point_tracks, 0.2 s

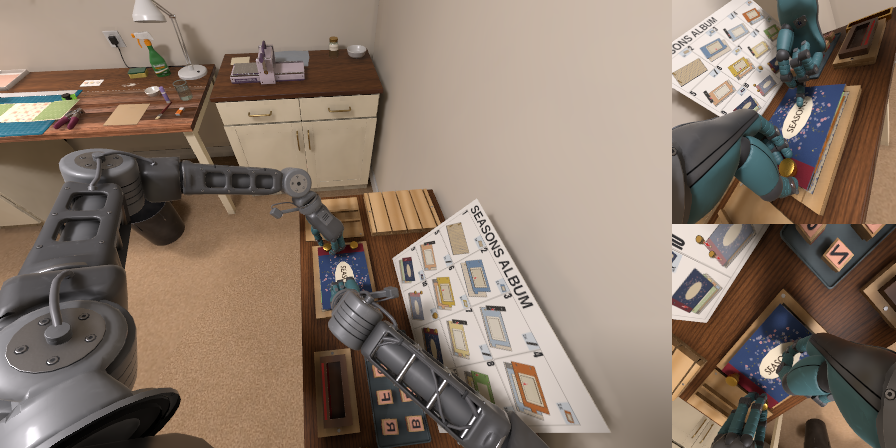R 13 122 658, -22 -61 76, 7 77 64, 0, tips 33 78 94, 29 110 122, 5 40 64, -10 37 58. L -26 65 757, -1 58 82, -85 -44 30, 25, tips 15 -26 124, 24 -67 126, 7 -67 125, -10 -40 64. Base. Head 48 55. Camera 686, 0 -58 -81
0: (352.7, 311.7, 0.567)
1: (339.6, 268.2, 0.651)
2: (340.1, 273.2, 0.664)
3: (0.033, 0.078, 0.094)
4: (0.029, 0.110, 0.122)
5: (0.005, 0.040, 0.064)
6: (-0.010, 0.037, 0.058)
10: (325.3, 221.4, 0.659)
11: (319.8, 241.5, 0.764)
12: (332.7, 248.7, 0.750)
13: (0.015, -0.026, 0.124)
14: (0.024, -0.067, 0.126)
15: (0.007, -0.067, 0.125)
16: (-0.010, -0.040, 0.064)
base: (0.000, 0.000, 0.000)
head: (0.832, 0.953)

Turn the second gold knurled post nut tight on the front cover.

0: (352.8, 312.9, 0.571)
1: (339.8, 269.4, 0.655)
2: (340.3, 274.4, 0.668)
4: (0.031, 0.124, 0.114)
5: (0.005, 0.041, 0.064)
6: (-0.010, 0.038, 0.059)
10: (324.6, 222.0, 0.658)
11: (320.1, 244.7, 0.758)
12: (331.7, 246.6, 0.754)
13: (0.015, -0.032, 0.124)
14: (0.024, -0.061, 0.126)
15: (0.007, -0.062, 0.125)
16: (-0.010, -0.040, 0.066)
